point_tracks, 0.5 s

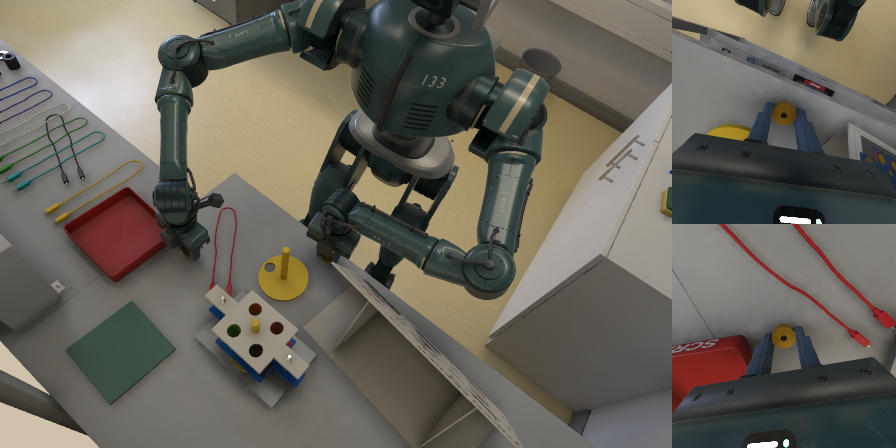R -338 60 1005, -14 54 83, 78 57 -24, 30. L -20 75 1053, -15 52 84, 87 48 -14, 31. Base. Camera 941, 14 -53 -83
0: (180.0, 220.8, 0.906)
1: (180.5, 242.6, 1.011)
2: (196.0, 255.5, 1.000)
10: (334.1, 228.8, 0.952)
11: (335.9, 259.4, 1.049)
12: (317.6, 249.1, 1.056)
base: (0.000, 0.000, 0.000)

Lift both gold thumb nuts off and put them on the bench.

0: (180.4, 221.7, 0.909)
1: (182.0, 244.3, 1.014)
2: (195.0, 255.1, 1.004)
10: (333.9, 229.7, 0.954)
11: (333.9, 259.1, 1.052)
12: (319.2, 250.8, 1.058)
